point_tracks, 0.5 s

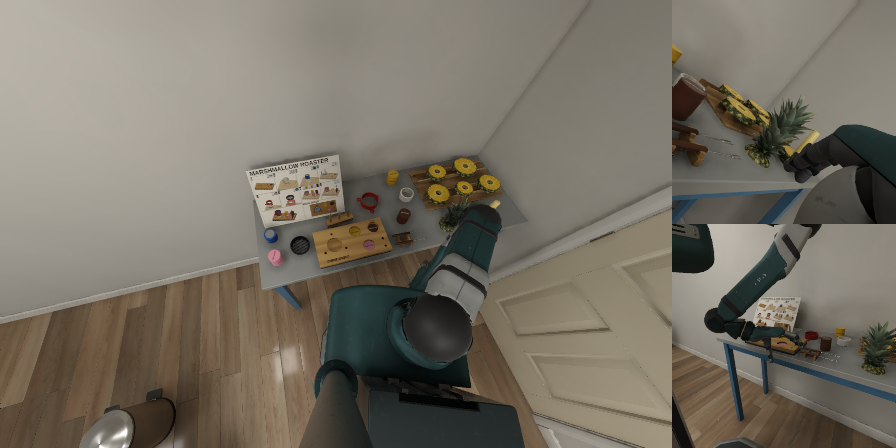R 345 206 931, 26 8 96, 57 -81 -9, 96, tips 15 -12 123, 21 106 124, 4 106 125. Base. Camera 1872, 0 -49 -87
0: (420.9, 276.9, 0.816)
1: (409.5, 283.6, 0.936)
2: (426.5, 261.5, 0.926)
3: (0.015, -0.012, 0.123)
4: (0.021, 0.106, 0.124)
5: (0.004, 0.106, 0.125)
base: (0.000, 0.000, 0.000)

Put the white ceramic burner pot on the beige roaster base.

0: (423.5, 267.1, 0.828)
1: (409.9, 274.5, 0.949)
2: (426.9, 252.8, 0.941)
base: (0.000, 0.000, -0.001)
